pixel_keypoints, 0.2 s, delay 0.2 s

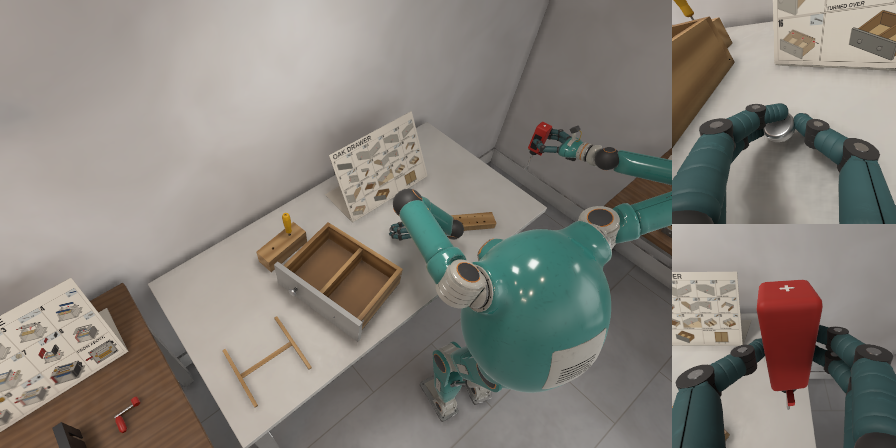R 739 -307 1550, -59 -41 70, 78 -53 34, 35, tips 0 -23 143, 12 29 147, -12 29 147. L 231 17 1689, -84 -1 54, 47 -51 72, 14, tips 0 17 145, 12 -4 142, -12 -24 147. Base. Camera 1403, -2 -60 -80

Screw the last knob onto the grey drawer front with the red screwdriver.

R734386500699375501706367498t500540475i500461483m500460482 L586508504558504501556508507t500487495i500500500m500521493 B500500500
